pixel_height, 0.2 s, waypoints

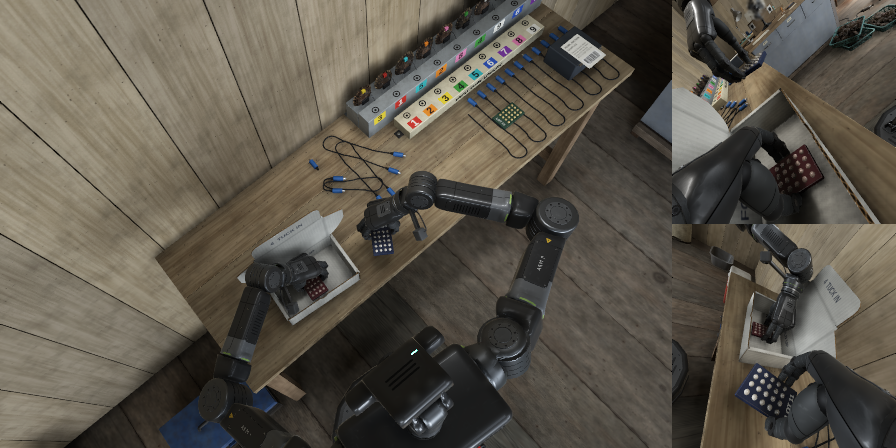R 2 1360 541, 0 100 0, -99 0 -11, 50, tips 16 12 125, 23 77 125, 7 77 126, -10 43 56, -22 41 51. L -194 1466 440, 0 100 0, -83 0 -56, 50, tips 14 -12 124, 24 -77 125, 6 -77 125, -10 -43 56, -22 -42 50. Base. Camera 1484, -8 92 39, 100 9 0

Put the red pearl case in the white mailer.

R379232124500500500485t502519498i499491499m500492498r500499500l500500500 L311280019500500500486t501495500i500503500m500503499r500500500l501501500 B500500500
